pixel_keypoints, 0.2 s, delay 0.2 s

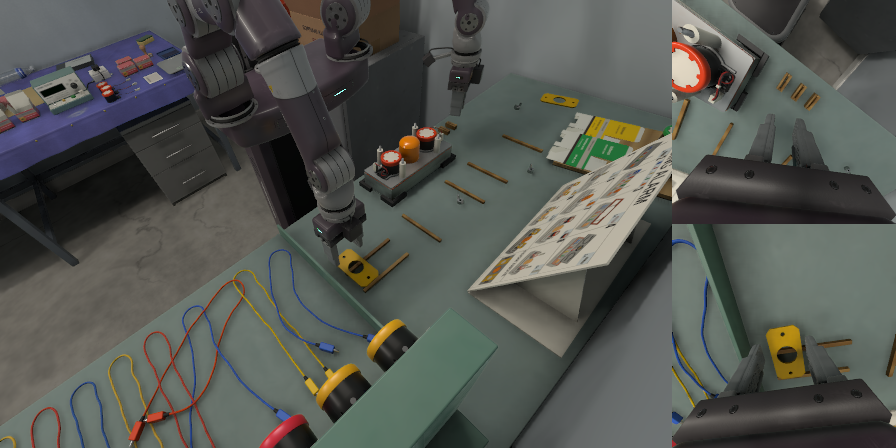R 20 54 703, 13 64 76, 74 -57 36, 57. L 333 -320 902, 13 64 75, 43 -72 54, 26. Base. Camera 618, -13 -64 -75

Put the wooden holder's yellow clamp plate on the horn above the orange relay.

R503496537 L626260500 B500500500
